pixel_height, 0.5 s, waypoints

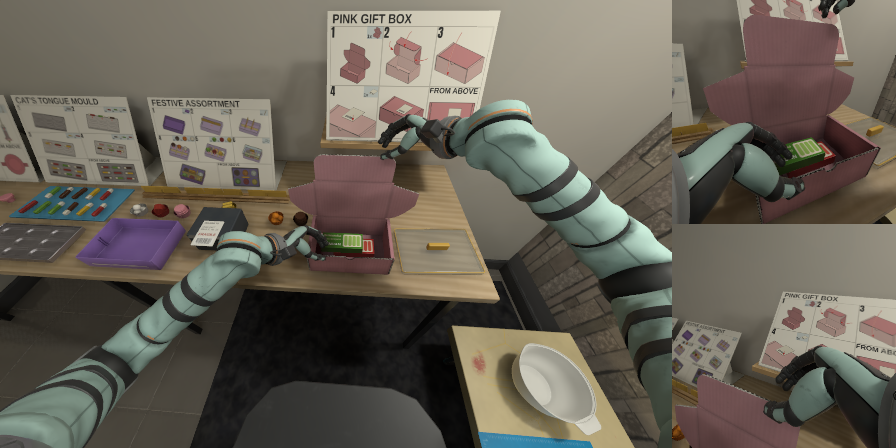R 99 253 421, -66 72 22, 5 -25 97, 25, tips 13 21 104, 18 58 105, 3 58 105. L -37 455 304, 70 71 -5, -6 0 -100, 26, tips 13 -20 105, 18 -59 105, 3 -59 105. Base. Head 4 42. Camera 558, -1 76 65, 100 1 0

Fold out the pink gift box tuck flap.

R368162264500502500501t500500500i500500500m500500500 L334258068500501500499t500500500i500500500m500500500 B500500500
